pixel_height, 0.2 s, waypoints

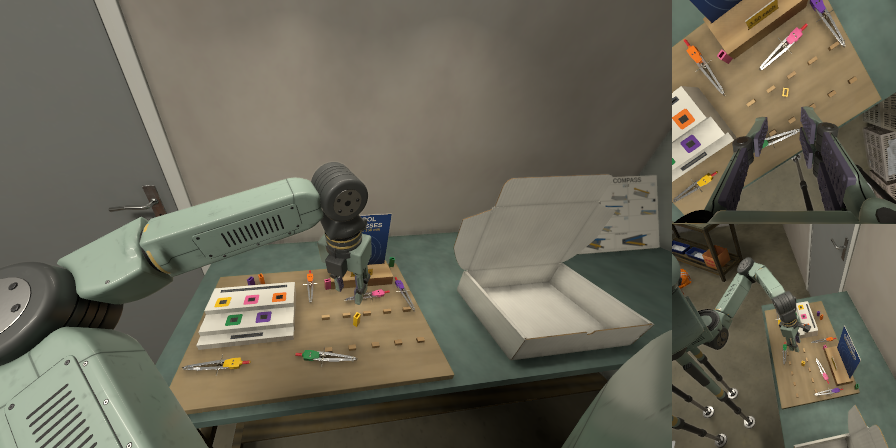R 30 367 351, 11 98 17, 89 -2 -46, 39. Base. Camera 562, 0 51 86, 100 0 0

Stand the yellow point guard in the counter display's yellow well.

R353295146508508497488 B500500500
